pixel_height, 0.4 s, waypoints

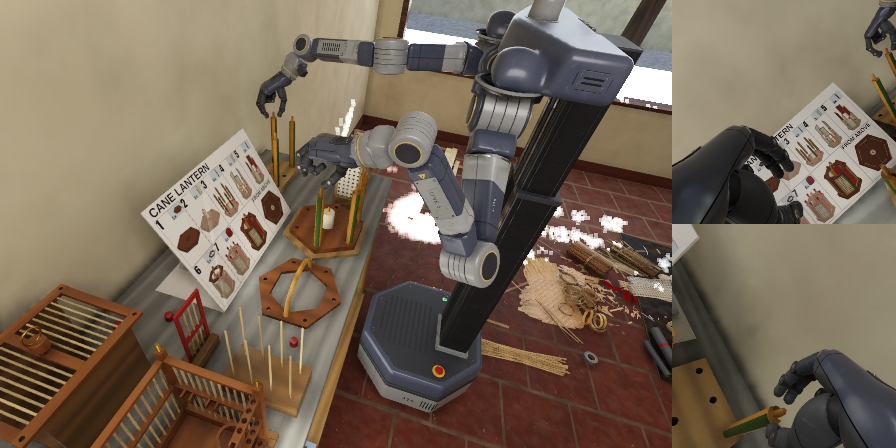R -173 515 1165, 0 100 0, -98 0 -22, 28, tips 15 26 124, 23 68 125, 6 68 125, -10 40 66, -21 39 59. L -5 399 613, -32 93 19, 81 37 -45, 32, tips 15 -23 124, 24 -70 125, 6 -70 126, -10 -40 66, -22 -39 60. Base. Camera 735, 6 65 76, 100 -9 0

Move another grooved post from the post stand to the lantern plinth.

R272120193500500500487t500506500i500492500m500492500l499500500 L315175336500500500501t500500500i500500500m500500500l500500499 B500500500
